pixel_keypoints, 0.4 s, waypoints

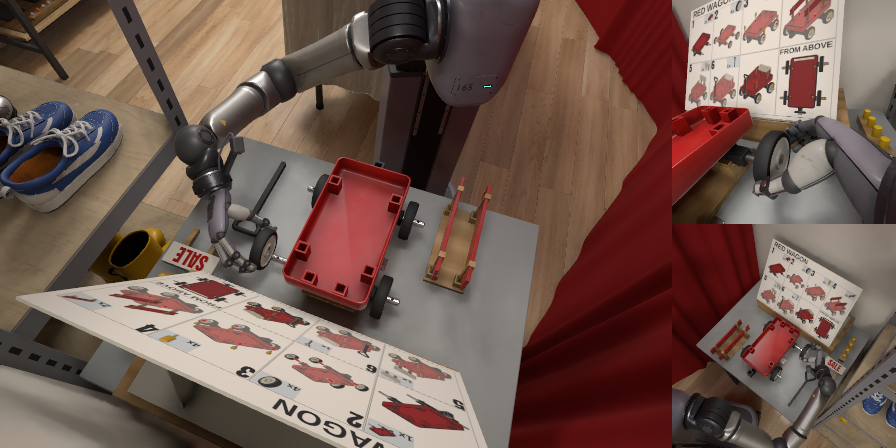R -127 37 656, 78 54 31, -36 80 -48, 65, tips 12 1 105, 18 79 106, 3 79 105, -10 74 102. Base. Camera 653, 0 -51 -86

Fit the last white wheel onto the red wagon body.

R364482524435514516416565528t501526499i499483500m500491499r500500500 B500500500
